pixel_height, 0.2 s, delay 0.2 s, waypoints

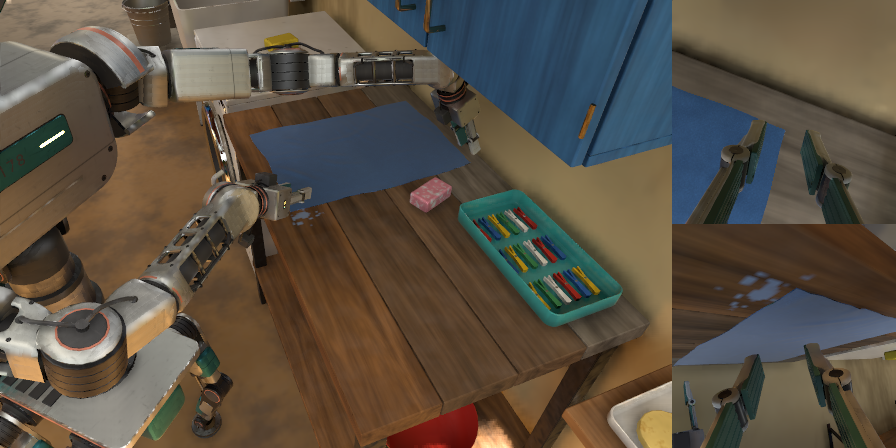R -92 718 883, 36 50 79, -92 6 38, 40. L 334 722 1082, 40 89 23, 51 -1 -86, 35. Camera 792, 0 68 73, 100 0 0

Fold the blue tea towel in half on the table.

R297190059512506502500 L468143062502501499500
